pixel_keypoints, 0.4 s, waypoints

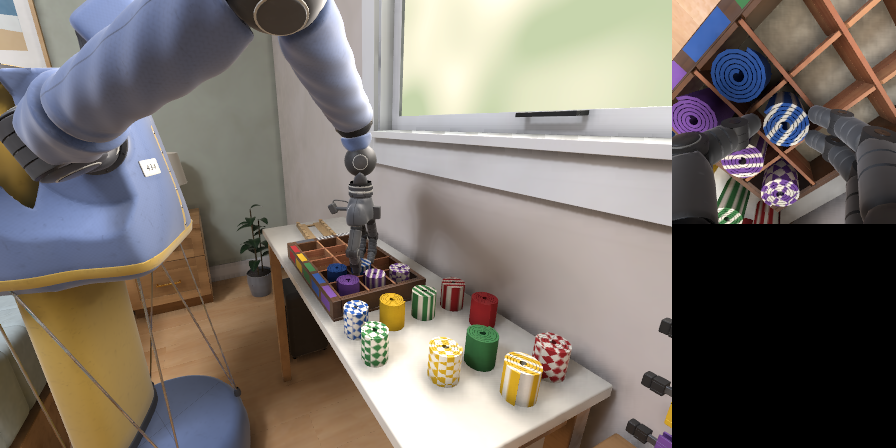R 67 98 846, 3 95 31, 37 -30 88, 51, tips 0 -38 176, 15 36 178, -15 36 178. Base. Camera 434, -3 -95 -31

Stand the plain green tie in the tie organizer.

R524482495520556490528539499t500498500i500502500m500503500 B500500500
